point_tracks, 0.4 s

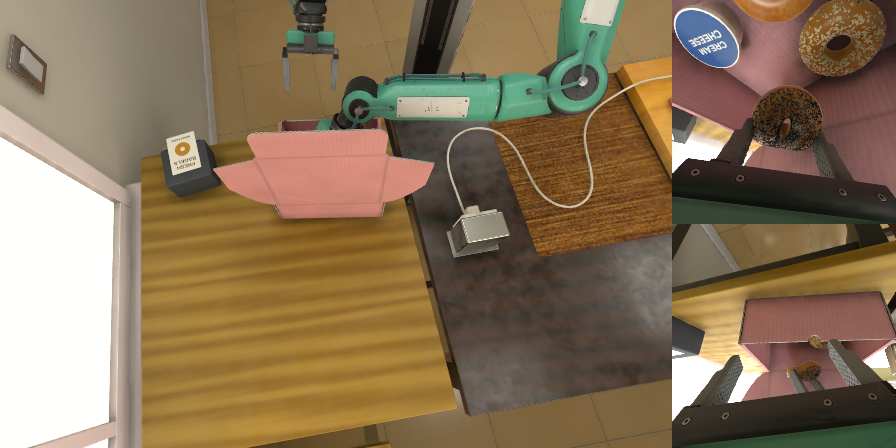R -64 -350 912, -3 87 49, 100 -1 9, 103. L -33 -115 853, -40 62 68, 65 71 -27, 66. Base. Camera 1782, -5 -31 -95
0: (309.5, 30.0, 0.854)
1: (284.9, 83.4, 0.907)
2: (333.9, 84.5, 0.918)
10: (341.8, 134.1, 0.772)
11: (332.8, 186.7, 0.842)
12: (309.4, 162.1, 0.865)
base: (0.000, 0.000, 0.000)

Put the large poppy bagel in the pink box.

0: (309.6, 29.9, 0.854)
1: (284.9, 83.4, 0.907)
2: (334.0, 84.5, 0.918)
10: (328.7, 147.7, 0.822)
11: (321.2, 196.3, 0.891)
12: (299.4, 172.8, 0.914)
